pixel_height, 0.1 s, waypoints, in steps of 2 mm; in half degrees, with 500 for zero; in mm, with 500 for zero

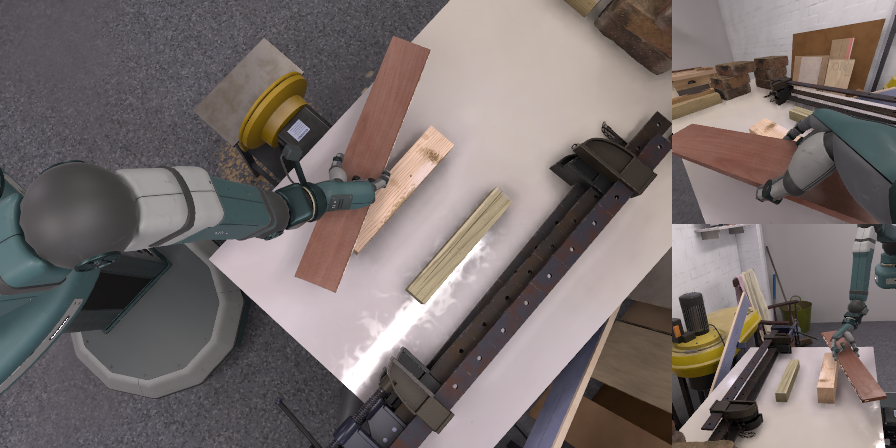R 53 953 247, 24 70 67, 94 0 -33, 49, tips 15 3 125, 16 88 126, 7 45 63. Camera 1914, 0 99 15, 100 0 0

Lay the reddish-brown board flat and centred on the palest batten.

R386183480500499500485t504537496i503463494m500500500
